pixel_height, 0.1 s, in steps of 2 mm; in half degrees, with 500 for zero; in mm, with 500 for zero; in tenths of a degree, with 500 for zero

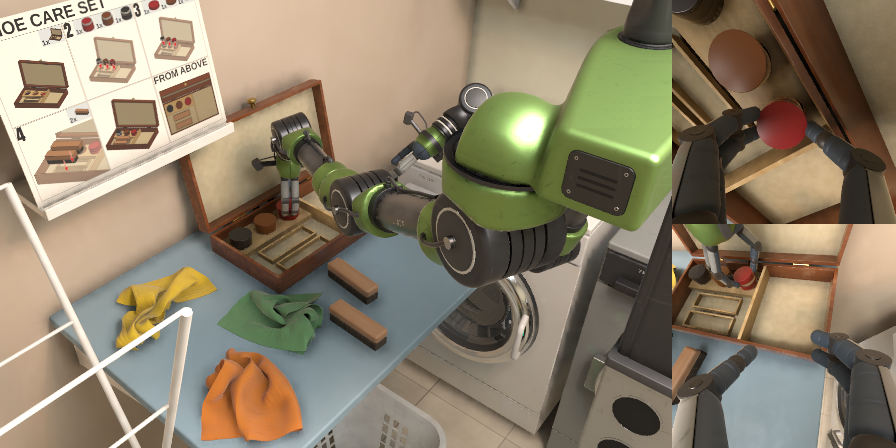R 131 784 1296, -63 74 23, 41 6 91, 59, tips 0 -39 146, 12 37 147, -12 38 146. L -121 878 1299, -6 100 -3, -15 2 99, 45, tips 0 30 144, 12 -33 146, -12 -31 146. Base. Camera 1815, 0 59 81, 100 1 0

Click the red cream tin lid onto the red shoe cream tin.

R393169516500500500501t500500500i500500500m500499500 L287199473497500511485t500469489i500529492m500526492 B500500500
